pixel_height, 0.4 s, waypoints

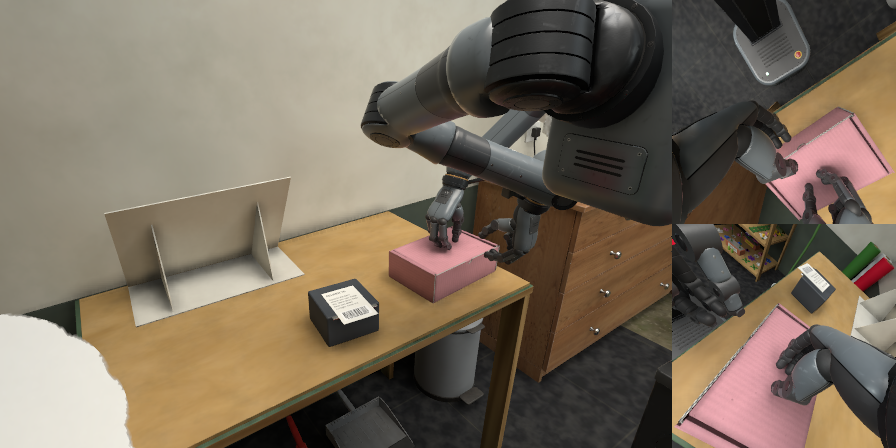R 277 490 956, 21 98 7, -79 21 -58, 18, tips 17 28 124, 25 63 124, 6 63 123, -13 40 66. L 337 450 855, -49 55 67, -33 -83 44, 28, tips 17 -24 124, 26 -69 125, 6 -69 124, -13 -40 67. Base. Camera 592, -1 41 91, 100 3 0

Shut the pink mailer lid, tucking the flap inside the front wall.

R451241101500500499506t500499500i501507502m500506503r500500499 L487243142500500500501t500500500i500500500m500501500r500500500 B500500500
